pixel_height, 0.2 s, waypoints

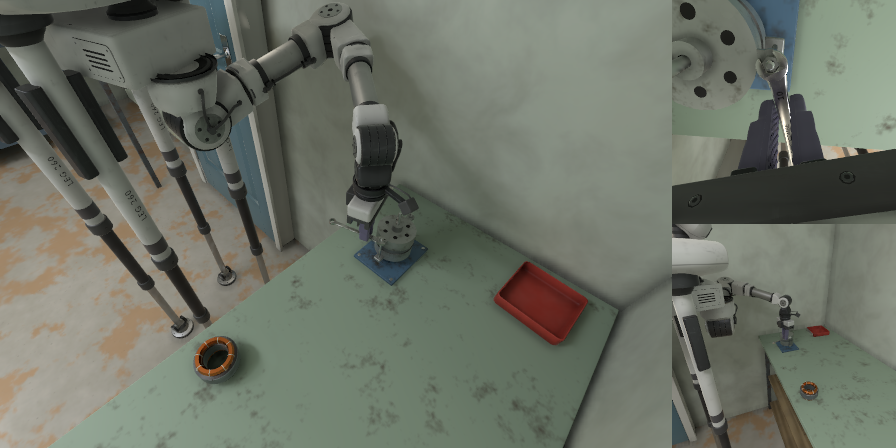R 72 518 450, 2 100 0, -45 1 -89, 12. Base. Camera 624, 1 74 68, 100 -1 0

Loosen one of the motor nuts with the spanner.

R365234106499482500488 B500500500
